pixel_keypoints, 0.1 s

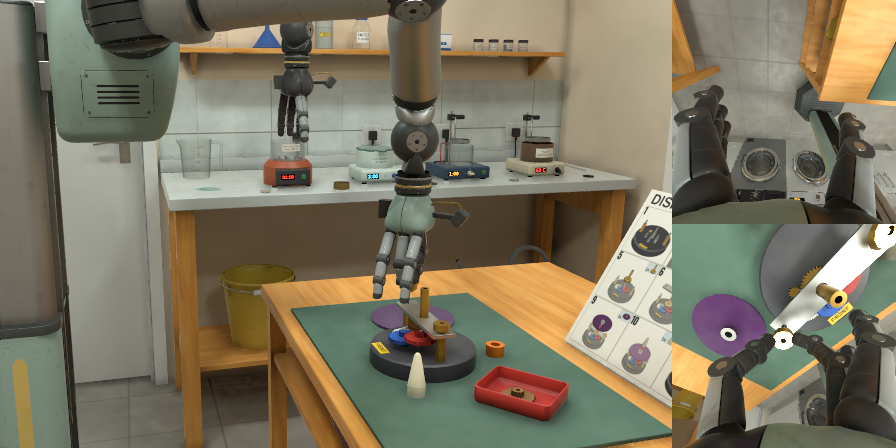R 122 93 1180, -1 98 22, -47 19 -87, 17, tips 0 -19 144, 23 78 145, 0 16 146, -23 78 145. L -92 -215 1664, -1 98 22, 28 21 -94, 126, tips 0 76 145, 23 -74 147, 0 -74 147, -23 -74 147. Base. Camera 1320, 1 -98 -22

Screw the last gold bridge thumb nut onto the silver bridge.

R573479500574582495569587506t500521491i500500500m500468483r500500500 L460285500468366500453358500
